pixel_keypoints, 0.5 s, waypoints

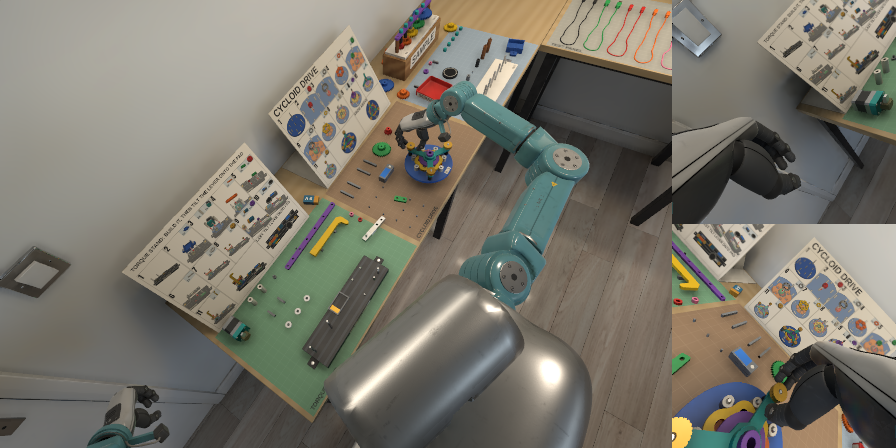R 229 -238 1039, 14 48 87, -88 -34 33, 30, tips 15 24 124, 24 69 125, 6 69 125. L -391 392 732, 13 47 87, 63 64 -45, 16, tips 15 -31 125, 24 -63 126, 7 -63 126. Base. Camera 916, -13 -47 -87

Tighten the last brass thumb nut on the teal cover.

R576337499580377510568385490t500505500i500496500m501495500 L278771500t500501500i500500500m500500500
